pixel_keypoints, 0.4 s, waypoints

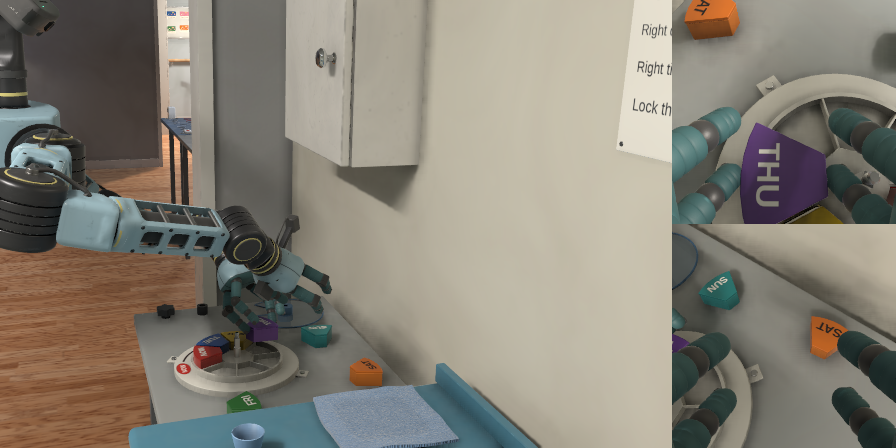R -56 119 1288, 40 47 79, 84 16 -53, 58, tips 19 -37 131, 19 37 131, -19 37 131, -19 -37 131. L -142 181 1443, 50 80 -32, -71 17 -69, 47, tips 19 32 131, 19 -31 131, -19 -33 131, -19 33 131. Base. Camera 1490, 3 -97 -26

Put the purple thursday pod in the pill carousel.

R434558500448595501486610499t500500500i500500500m500499500r500500500 L398571502412655501440640504t500500500i500500500m500504500r500497500 B500500500
